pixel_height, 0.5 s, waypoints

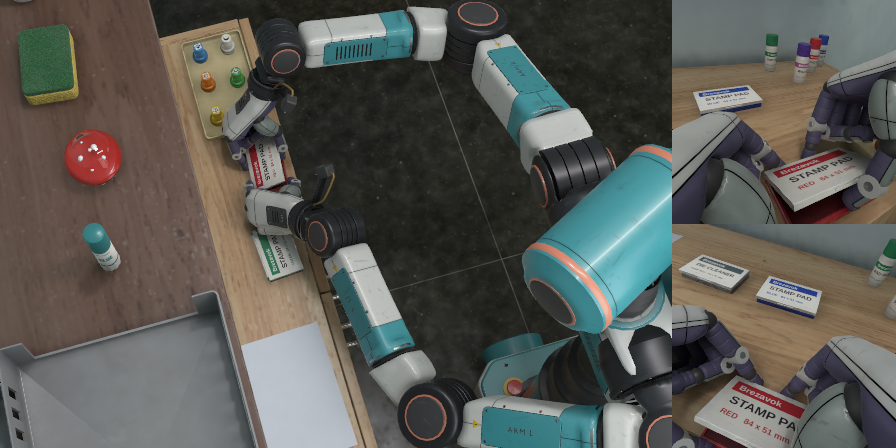R -148 1686 790, 29 89 -36, -95 21 -23, 26, tips 15 13 122, 15 77 123, 7 33 70, -8 29 64, -17 31 57. L -133 1695 747, -5 72 69, 100 0 7, 30, tips 16 -11 123, 15 -80 123, 7 -32 70, -8 -29 64, -17 -31 56. Camera 1707, -1 93 37, 100 1 0

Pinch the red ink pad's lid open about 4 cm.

R259158022504500486505t500496500i501504500m500500499r500500499l501500500 L268184010500500496487t499497500i501505500m500500500r500500498l501500500
